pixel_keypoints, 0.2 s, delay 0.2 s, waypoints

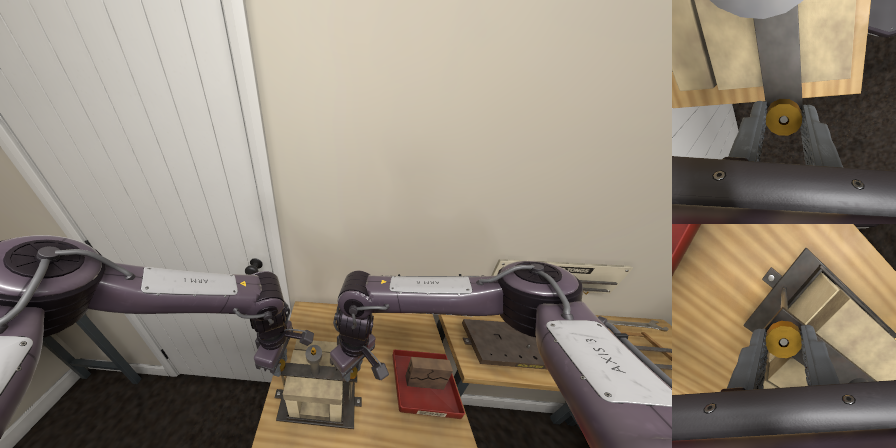R 42 389 595, 0 86 52, -77 33 -55, 28. L -152 381 608, 0 86 51, -25 49 -83, 29. Base. Camera 816, 0 -86 -51

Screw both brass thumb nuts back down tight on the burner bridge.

R516679498525717478504719517 L437668500434717508452697491 B500500500
